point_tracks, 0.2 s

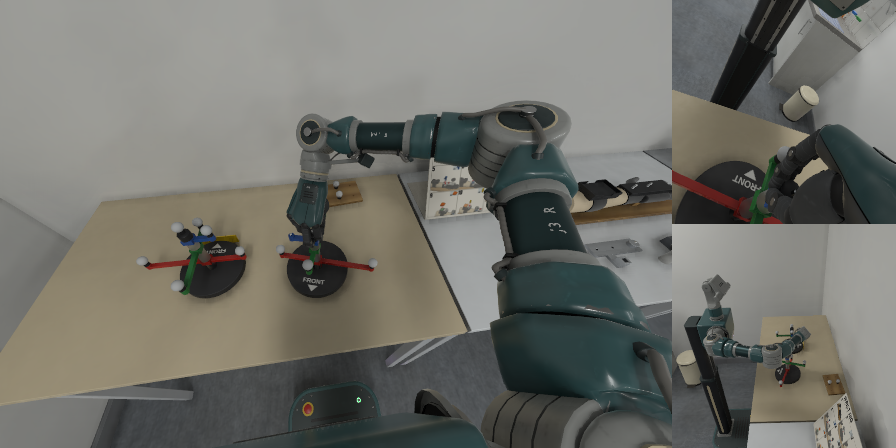R -44 25 550, 1 61 79, -26 76 -59, 5, tips 21 38 122, 23 49 123, 8 65 126, -10 41 57, -21 40 52. Base. Head -8 52. Camera 632, 0 -61 -79
0: (312.0, 198.6, 0.455)
1: (318.1, 229.6, 0.557)
2: (315.0, 237.8, 0.543)
3: (0.021, 0.038, 0.122)
4: (0.023, 0.049, 0.123)
5: (0.008, 0.065, 0.126)
6: (-0.010, 0.041, 0.057)
7: (-0.021, 0.040, 0.052)
base: (0.000, 0.000, 0.000)
head: (-0.140, 0.907)

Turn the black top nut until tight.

0: (310.6, 197.5, 0.456)
1: (316.9, 229.1, 0.557)
2: (313.9, 235.7, 0.546)
3: (0.017, 0.059, 0.113)
4: (0.021, 0.041, 0.120)
5: (0.005, 0.038, 0.113)
6: (-0.011, 0.042, 0.055)
base: (0.000, 0.000, 0.001)
head: (-0.138, 0.907)
